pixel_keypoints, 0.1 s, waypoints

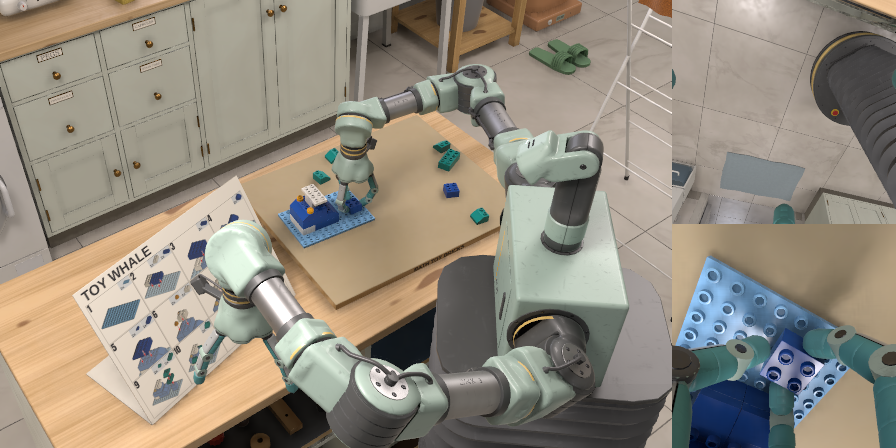R 37 -53 1989, -2 72 69, 51 60 -62, 29, tips 0 -19 145, 22 11 146, -22 10 146. L -134 211 1314, -1 73 68, 10 -68 73, 142, tips 0 82 147, 71 -41 147, -71 -41 147. Base. Camera 2253, 1 -73 -68

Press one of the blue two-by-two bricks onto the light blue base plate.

R515407500511459497518471503t500506498i487494494m513495494 L409624500422640500404764500 B500500500
